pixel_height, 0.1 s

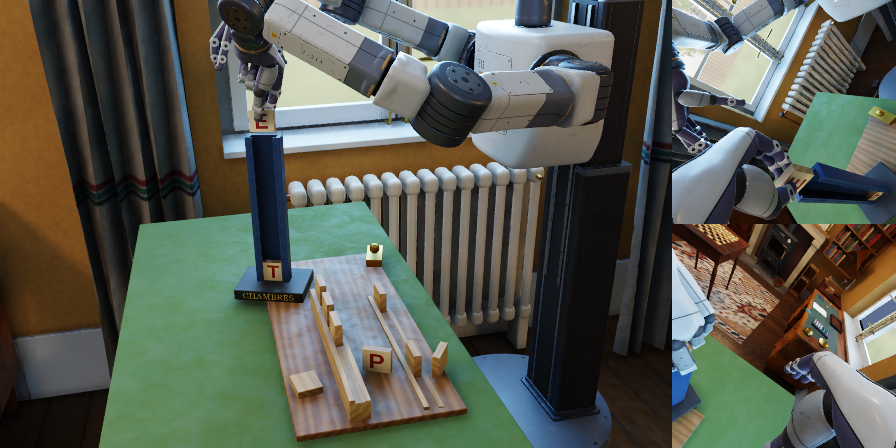R -167 198 1253, 0 100 0, -98 0 -21, 96, tips 15 -12 123, 21 106 124, 4 106 125, -13 107 122, -28 104 102. L -136 258 1096, -25 96 10, -22 5 -97, 7, tips 16 -38 123, 24 -61 125, 6 -60 125, -10 -43 56, -22 -42 51. Camera 607, -1 39 92, 100 3 0

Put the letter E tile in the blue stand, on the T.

R250061409 L259112348502502501493t501488495i499506498m500506496r500500500l500500500
